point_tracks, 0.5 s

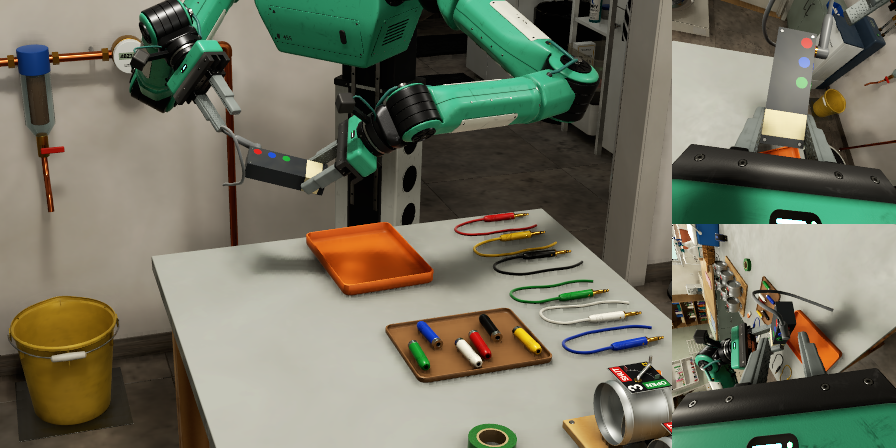R -182 -178 1851, 52 79 -31, -55 60 58, 34. L -41 -79 1833, -78 45 44, 4 -66 75, 45. Camera 1752, 0 -91 -41
0: (189.9, 61.0, 1.889)
1: (233.1, 104.6, 1.835)
2: (216.9, 125.9, 1.867)
10: (368.0, 139.1, 1.780)
11: (311.1, 162.1, 1.857)
12: (308.9, 187.2, 1.808)

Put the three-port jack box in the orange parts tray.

0: (181.3, 46.5, 1.898)
1: (224.8, 88.4, 1.843)
2: (206.9, 112.2, 1.879)
10: (401.6, 149.3, 1.778)
11: (356.9, 180.6, 1.869)
12: (347.0, 196.8, 1.825)
